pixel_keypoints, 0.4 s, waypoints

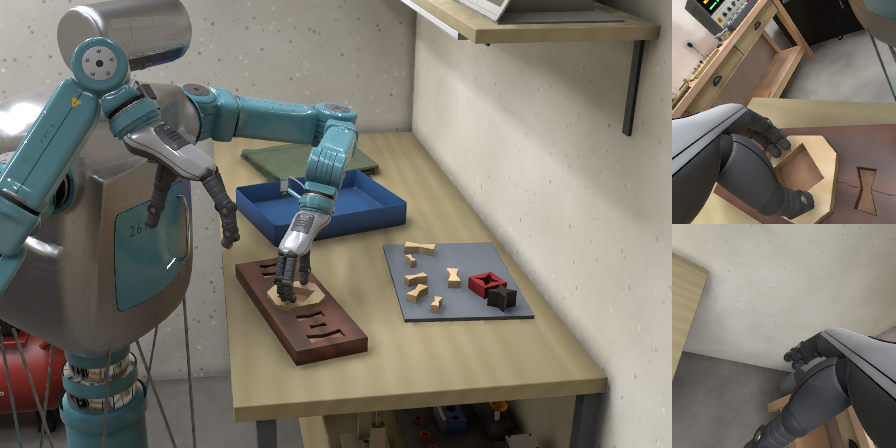R -184 4 1121, -1 92 38, 91 16 -38, 96, tips 15 -12 123, 21 106 124, 4 106 125. L -73 113 1598, -1 92 38, 38 -35 85, 56, tips 15 -12 125, 21 -82 126, 4 -83 125. Base. Camera 1588, 1 -92 -38

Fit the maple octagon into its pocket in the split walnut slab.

R350367500 L475482500481558505470588497t499505500i500495500m500495500 B500500500
